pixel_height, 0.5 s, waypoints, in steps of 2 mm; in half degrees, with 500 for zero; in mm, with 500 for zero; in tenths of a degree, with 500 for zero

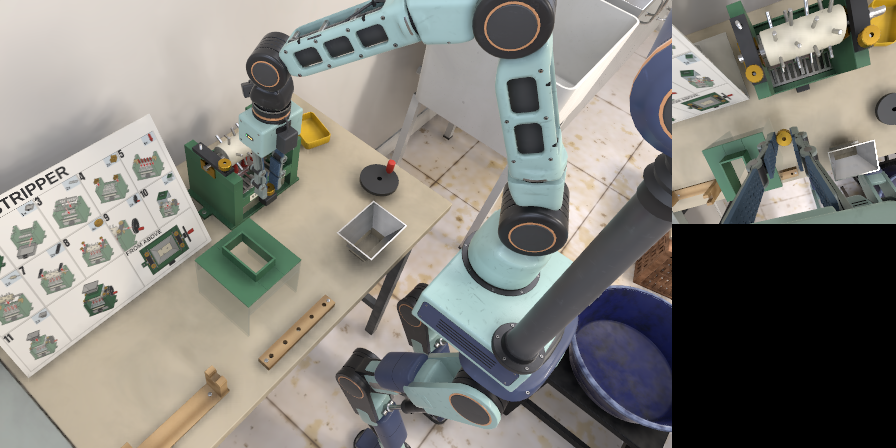R -26 795 679, 0 100 0, 68 0 74, 24. Base. Camera 1749, 11 80 60, 99 -13 0

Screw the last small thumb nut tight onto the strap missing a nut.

R215131499500430500478 B500500500
